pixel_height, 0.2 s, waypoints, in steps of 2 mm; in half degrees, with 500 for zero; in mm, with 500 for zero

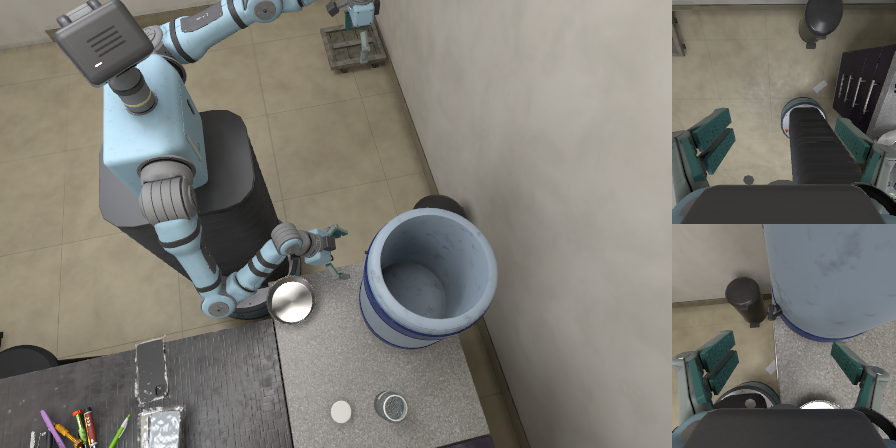R 19 1066 346, 60 80 8, 12 1 -99, 113. L 58 828 883, 0 100 0, 22 0 -98, 120. Camera 2002, 0 92 38, 100 0 0

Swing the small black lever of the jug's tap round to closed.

R351252456500511503466 L357044587
